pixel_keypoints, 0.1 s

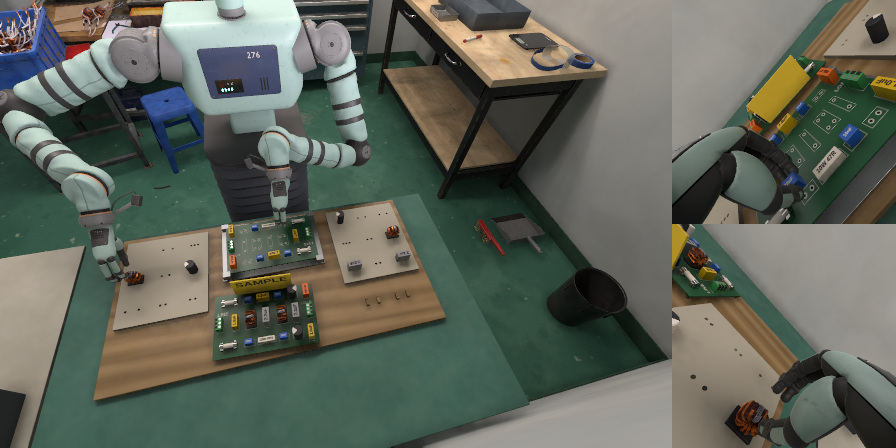R -507 108 733, -1 71 70, 24 68 -69, 28, tips 12 19 105, 20 59 105, 6 60 106. L -154 -18 863, -3 61 79, -19 -78 60, 8, tips 12 -30 104, 20 -50 105, 5 -50 104. Base. Camera 757, 5 -60 -80

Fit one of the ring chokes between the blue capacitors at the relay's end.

R261515500291553503286580496t500500500i500500500m500500500 L439445503444486499445494505t501489496i499505498m500505497 B500500500
